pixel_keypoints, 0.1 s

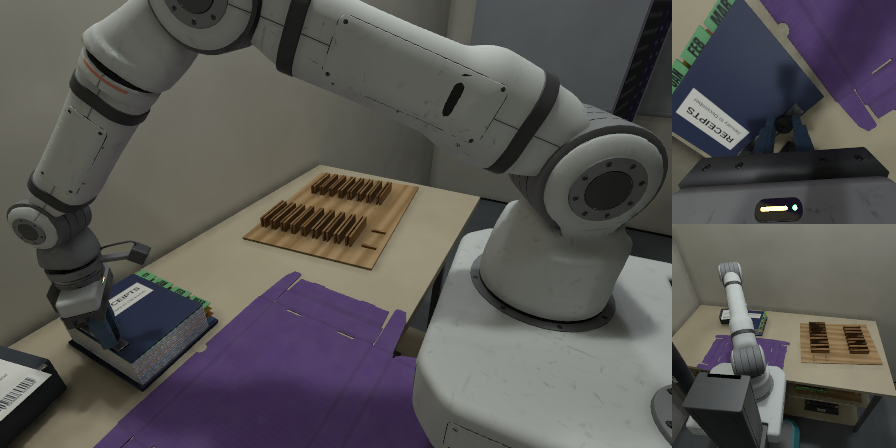R -377 183 591, 3 86 51, 38 46 -80, 23. Base. Camera 535, -3 -86 -51

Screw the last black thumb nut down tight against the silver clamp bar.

R247578500276652495273674506 B500500500
